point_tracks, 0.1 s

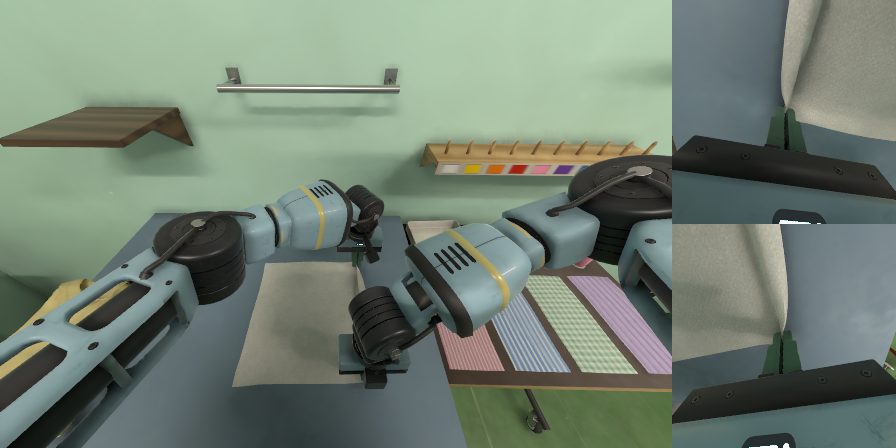R 60 289 435, 1 76 65, 100 -1 1, 2. L 58 107 633, 0 71 71, -100 1 0, 2. Base. Head 0 43. Camera 534, 0 -73 -68
0: (372.4, 346.9, 0.358)
1: (360.5, 372.0, 0.435)
2: (371.7, 371.8, 0.435)
10: (358.7, 232.0, 0.548)
11: (351.6, 260.9, 0.633)
12: (359.5, 260.9, 0.633)
base: (0.000, 0.000, 0.000)
head: (0.001, 0.751)

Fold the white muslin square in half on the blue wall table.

0: (371.2, 343.8, 0.348)
1: (361.4, 370.0, 0.426)
2: (371.9, 369.7, 0.426)
10: (358.1, 227.9, 0.539)
11: (351.4, 257.9, 0.623)
12: (360.2, 257.7, 0.623)
